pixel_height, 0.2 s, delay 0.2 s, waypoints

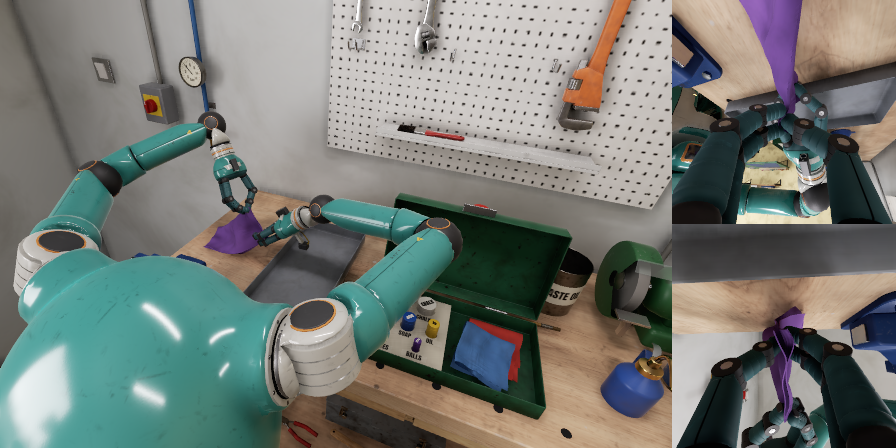R -181 588 815, -74 60 31, -37 2 -93, 0, tips 0 -9 147, 12 6 148, -12 8 148. L -222 510 834, 38 84 -38, 70 0 71, 0, tips 0 6 143, 12 -6 145, -12 -5 144. Base. Camera 665, 3 55 83, 100 -5 0

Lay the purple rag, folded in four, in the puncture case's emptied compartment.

R261233084t500525485i500480489m500480489 L244206159t500484491i500510495m500510495 B501500500
